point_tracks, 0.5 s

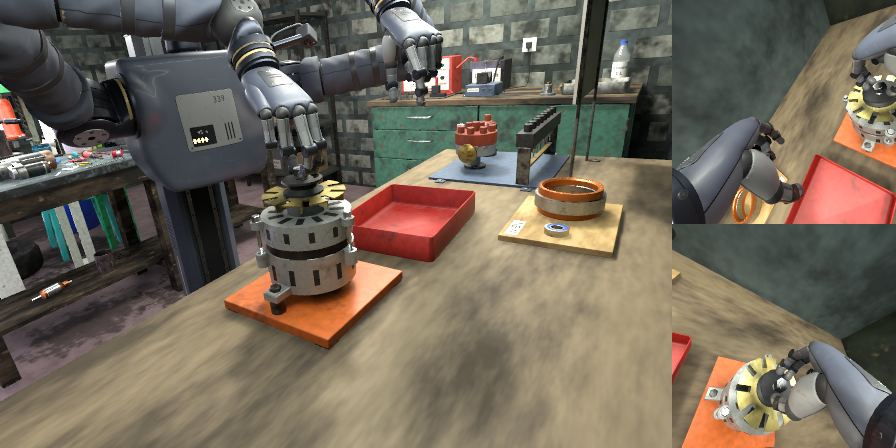R -49 -80 586, 10 92 37, 56 26 -79, 27, tips 15 26 124, 24 68 125, 6 68 125, -10 40 66, -21 40 59. L 114 -207 681, 9 92 37, -40 -31 86, 45, tips 15 -6 125, 15 -87 125, 6 -44 74, -10 -40 66, -21 -39 60. Camera 345, -9 -92 -37
0: (287.6, 74.5, 0.541)
1: (291.6, 162.8, 0.604)
2: (308.2, 168.0, 0.567)
3: (0.015, 0.026, 0.124)
4: (0.024, 0.068, 0.125)
5: (0.006, 0.068, 0.125)
6: (-0.010, 0.040, 0.066)
7: (-0.021, 0.040, 0.059)
10: (403.3, 12.8, 0.636)
11: (395.1, 94.1, 0.708)
12: (416.8, 96.1, 0.653)
13: (0.015, -0.006, 0.125)
14: (0.015, -0.087, 0.125)
15: (0.006, -0.044, 0.074)
16: (-0.010, -0.040, 0.066)
17: (-0.021, -0.039, 0.060)

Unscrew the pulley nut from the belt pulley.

0: (288.3, 74.4, 0.542)
1: (305.3, 161.0, 0.607)
2: (293.2, 169.7, 0.566)
4: (0.024, 0.067, 0.126)
5: (0.006, 0.067, 0.125)
10: (403.7, 12.7, 0.636)
11: (395.3, 94.1, 0.709)
12: (417.1, 96.0, 0.653)
14: (0.015, -0.088, 0.125)
16: (-0.010, -0.041, 0.066)
